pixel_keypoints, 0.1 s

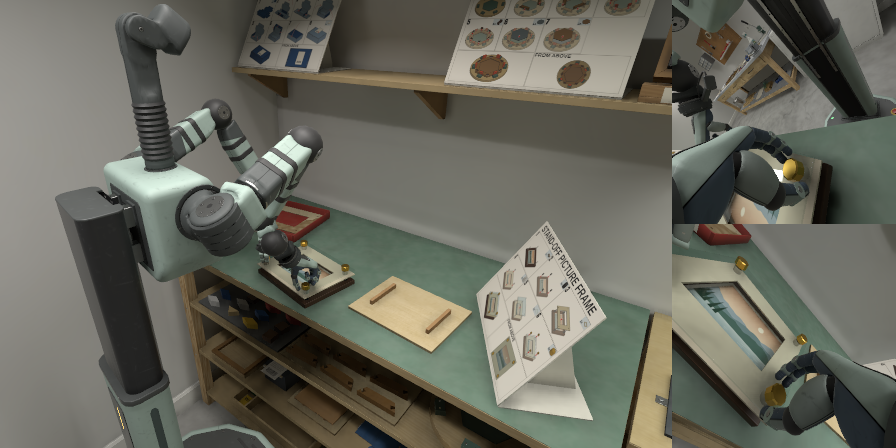R -91 176 1224, 1 90 43, 77 -28 57, 35, tips 12 16 104, 20 63 105, 5 64 105, -8 34 50. L -231 104 1372, 0 90 44, -12 -44 89, 36, tips 13 -15 104, 20 -64 105, 6 -63 105, -8 -35 50. Base. Camera 1617, -1 -90 -43

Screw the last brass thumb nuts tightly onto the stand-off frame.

R467534500462595494476581505t500499500i500501500m500501500r500500504 L426497500428538502431553497t500501500i500500500m499499500r500500504
